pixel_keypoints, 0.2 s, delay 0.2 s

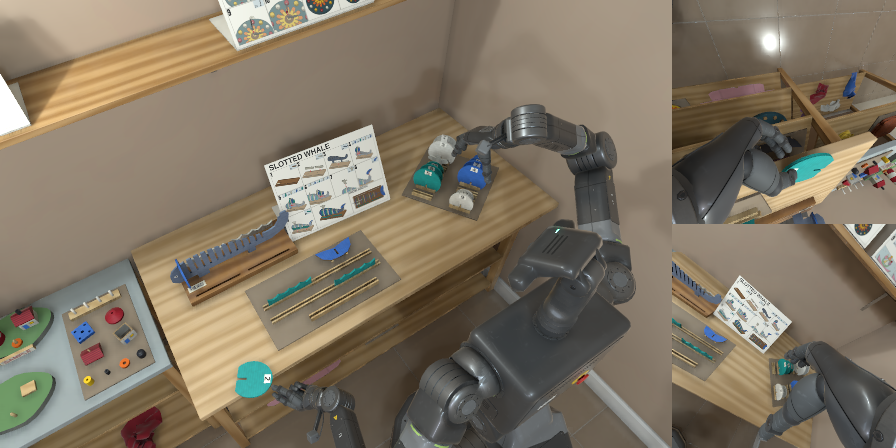R 343 -149 1169, 4 61 79, -52 -66 54, 96, tips 15 -12 123, 21 106 124, 4 106 125, -13 107 122, -28 104 102. L -173 488 1352, -91 -30 29, -4 -62 -79, 24, tips 15 -27 124, 23 -66 125, 6 -66 125, -10 -40 66, -21 -40 60. Base. Camera 1360, -4 -62 -79

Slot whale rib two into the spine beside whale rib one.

R643356500 L470767505432739507434744502t500500500i500500500m500500499r500500500l500500500 B500500500
